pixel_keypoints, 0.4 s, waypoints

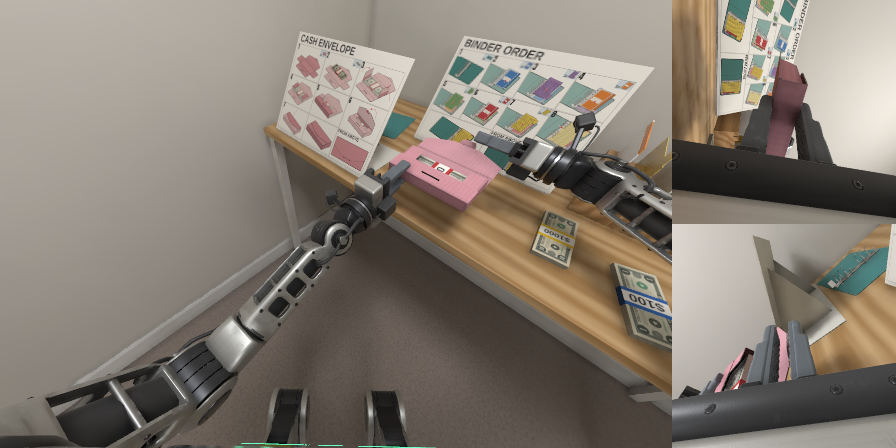R 317 -185 508, -69 -55 48, 64 -14 76, 11. L 139 -108 493, 70 -63 32, -13 -56 -82, 24. Base. Camera 1200, 0 -66 -75

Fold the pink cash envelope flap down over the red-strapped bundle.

R702413537645370531641387535 L527474500566412508564431492 B500500500
